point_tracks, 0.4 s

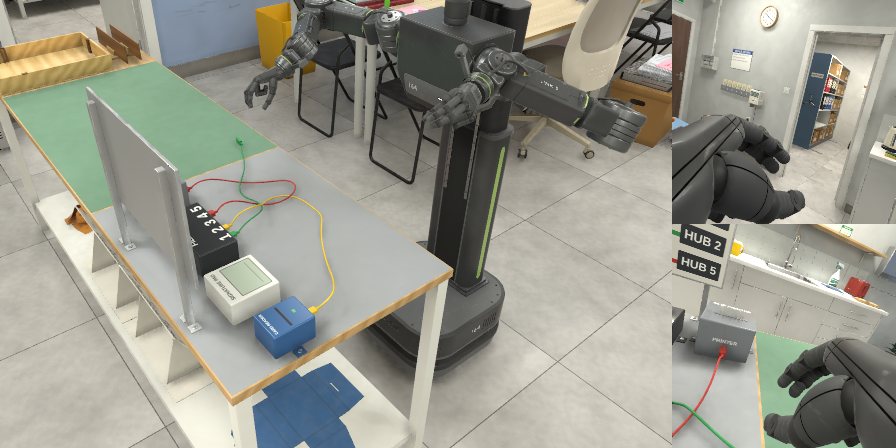R -209 -337 1674, -14 97 20, -95 -7 -31, 27, tips 13 33 104, 18 73 105, 3 73 106, -9 32 49, -18 32 45. L 180 -206 1140, -86 50 9, -8 -31 95, 28, tips 13 -33 105, 18 -73 105, 3 -73 105, -8 -32 49, -18 -32 46. Base. Camera 912, 1 -80 -60
0: (266.4, 61.4, 1.651)
1: (269.7, 105.7, 1.681)
2: (253.3, 103.5, 1.667)
3: (0.013, 0.033, 0.104)
4: (0.018, 0.073, 0.105)
5: (0.003, 0.073, 0.106)
6: (-0.009, 0.032, 0.049)
7: (-0.018, 0.032, 0.045)
10: (483.0, 84.3, 1.129)
11: (425.4, 114.8, 1.163)
12: (431.0, 118.3, 1.117)
13: (0.013, -0.033, 0.105)
14: (0.018, -0.073, 0.105)
15: (0.003, -0.073, 0.105)
16: (-0.008, -0.032, 0.049)
17: (-0.018, -0.032, 0.046)
base: (0.000, 0.000, 0.000)

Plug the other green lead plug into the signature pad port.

0: (266.2, 61.5, 1.651)
1: (269.6, 105.9, 1.681)
2: (253.1, 103.7, 1.667)
3: (0.013, 0.034, 0.104)
4: (0.018, 0.073, 0.106)
6: (-0.008, 0.032, 0.049)
7: (-0.017, 0.032, 0.045)
10: (482.6, 84.2, 1.129)
11: (425.1, 114.8, 1.163)
12: (430.6, 118.2, 1.118)
15: (0.003, -0.074, 0.106)
16: (-0.009, -0.032, 0.050)
17: (-0.017, -0.032, 0.046)
base: (-0.029, -0.108, -0.001)
